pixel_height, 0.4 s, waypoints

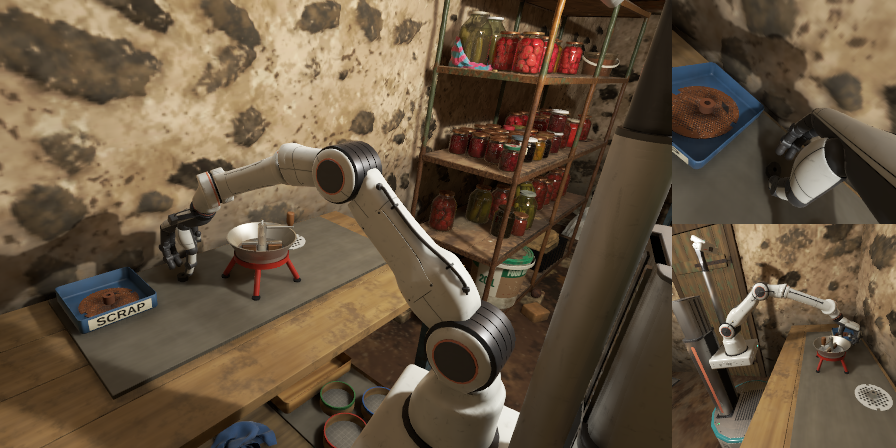R -387 599 1027, 0 100 0, -81 0 59, 40, tips 22 36 177, 33 96 179, 9 98 178, -14 57 94, -30 55 85. Base. Camera 662, 3 39 92, 100 -8 0

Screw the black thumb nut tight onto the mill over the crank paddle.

R181272037500500500488t500506500i500494499m500494500r500500500l500500500 B500500500
